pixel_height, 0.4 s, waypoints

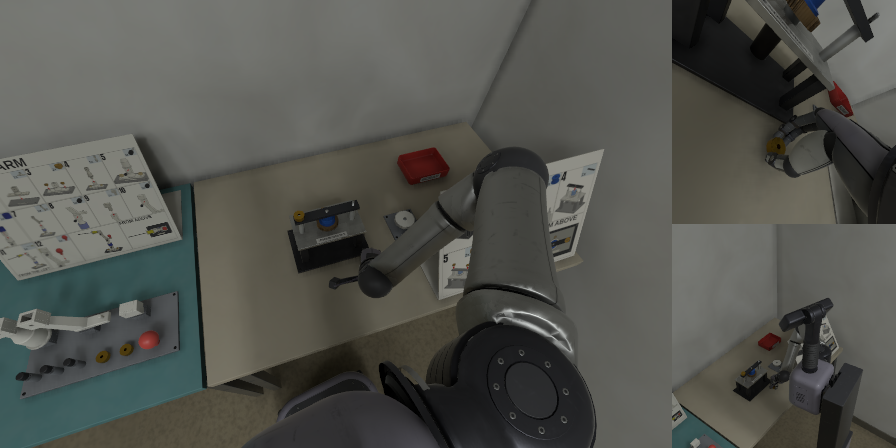R 77 727 318, -1 100 0, 14 0 99, 17, tips 13 24 104, 20 55 105, 5 54 104, -9 36 46. Base. Head -24 57. Camera 742, 0 84 54, 100 0 0

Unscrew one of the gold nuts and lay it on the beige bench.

R364269015500507499505t500497500i500503500m500503500r500500500 B500500500 E500499
